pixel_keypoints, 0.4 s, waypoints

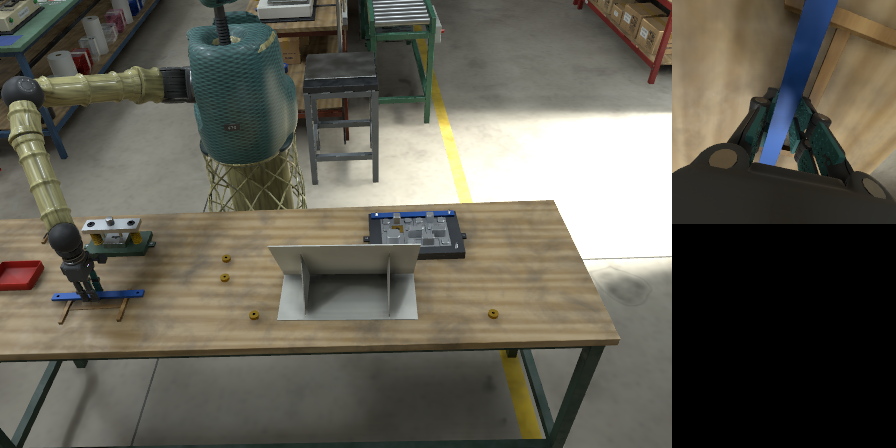R -774 217 1746, 5 77 64, 1 64 -77, 26. Base. Camera 1276, -5 -77 -64

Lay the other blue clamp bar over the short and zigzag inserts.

R238540482253578479249589483 B500500500
